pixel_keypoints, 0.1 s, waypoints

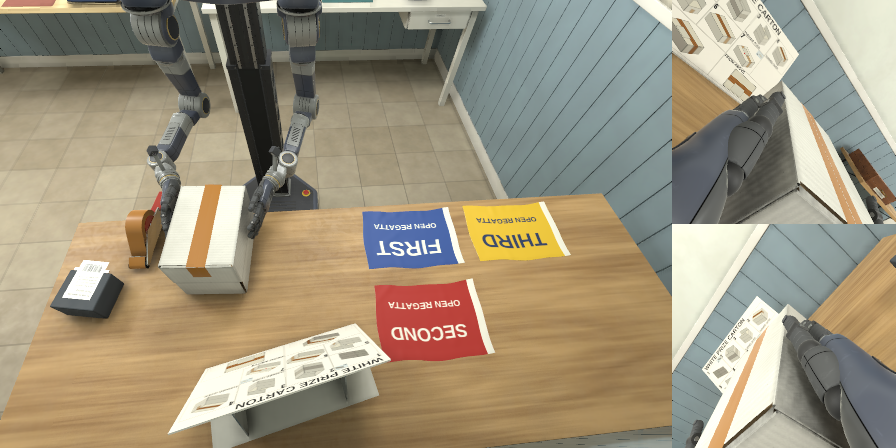R -415 -48 948, 93 32 -17, -36 78 -52, 30, tips 56 104 75, 27 143 97, 4 154 102, -18 145 97, -40 123 85. L -302 -49 954, -91 34 -25, -42 -77 48, 29, tips 55 -104 75, 27 -143 96, 4 -153 102, -18 -145 97, -40 -124 84. Base. Camera 1745, 3 -54 -84

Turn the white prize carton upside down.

R324455500362467499355483504t500500500i500500500r500500500l500500500 L436455501395465501400483501t499500500i500500500m500500500r500500500l500499499 B500500500
